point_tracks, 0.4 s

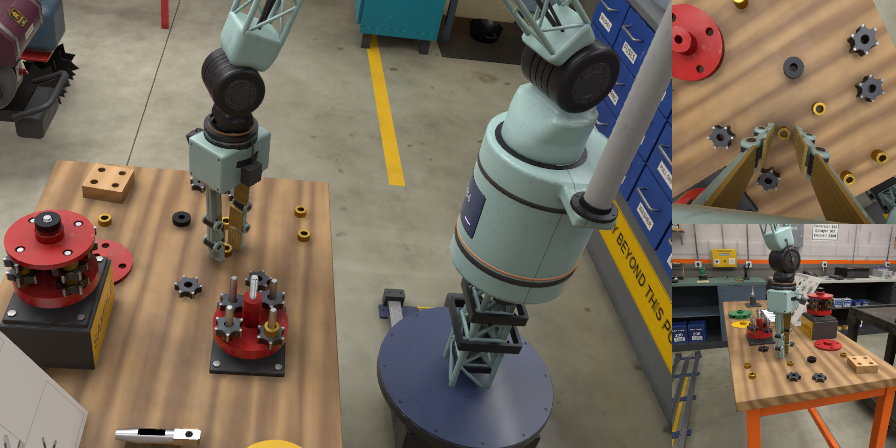R -206 34 1341, -13 77 63, 61 -44 66, 38. Camera 924, 13 -77 -63
0: (227.6, 190.5, 1.265)
1: (214.4, 248.5, 1.322)
2: (236.3, 234.4, 1.360)

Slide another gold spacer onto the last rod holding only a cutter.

0: (227.8, 191.2, 1.266)
1: (221.4, 244.3, 1.335)
2: (228.9, 239.5, 1.348)
